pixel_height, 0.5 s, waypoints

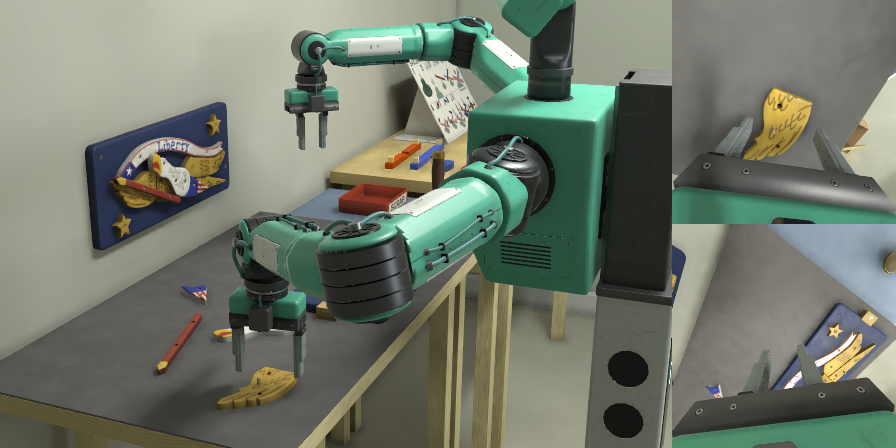R -54 484 2090, 0 100 0, 95 0 32, 36. L -107 676 1378, 0 100 0, 97 0 -25, 84. Base. Camera 715, 0 31 95, 100 0 0

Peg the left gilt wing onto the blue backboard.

R311142231 L269366036 B500500500
